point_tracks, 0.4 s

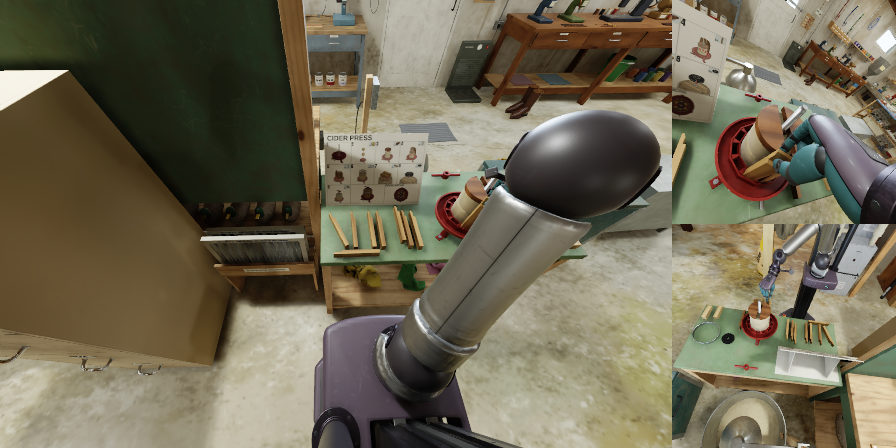R 488 -75 713, -3 47 88, 46 -78 43, 0, tips 16 36 124, 16 55 126, 7 45 63, -10 43 56, -22 42 51. Base. Camera 772, 0 -59 -81
0: (516.1, 174.4, 0.607)
1: (487.7, 201.8, 0.709)
2: (488.7, 197.2, 0.717)
3: (0.016, 0.036, 0.124)
4: (0.016, 0.055, 0.126)
5: (0.007, 0.045, 0.063)
6: (-0.010, 0.043, 0.056)
7: (-0.022, 0.042, 0.051)
base: (0.000, 0.000, 0.000)

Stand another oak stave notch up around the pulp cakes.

0: (511.2, 170.6, 0.625)
1: (485.6, 199.8, 0.722)
2: (486.4, 195.5, 0.731)
4: (0.016, 0.055, 0.125)
6: (-0.011, 0.042, 0.056)
7: (-0.022, 0.042, 0.050)
